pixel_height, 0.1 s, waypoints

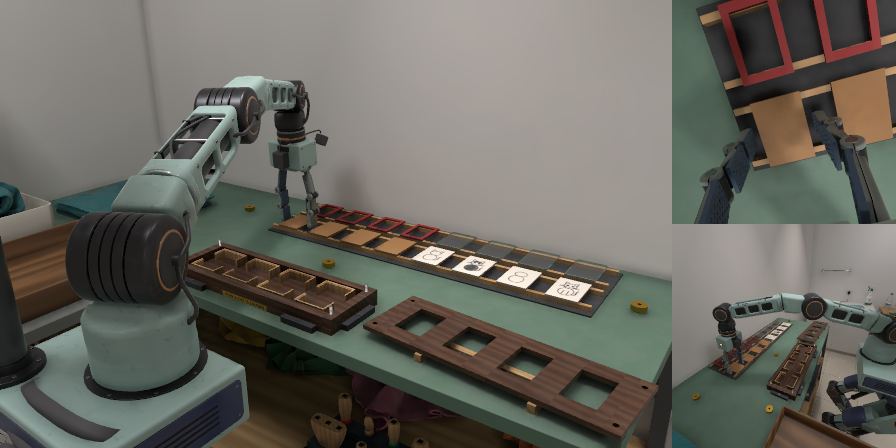R -103 477 1354, 3 100 4, 79 0 -62, 70. Base. Camera 512, -1 35 94, 100 3 0

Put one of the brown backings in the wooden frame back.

R297214034501500500481 B500500500
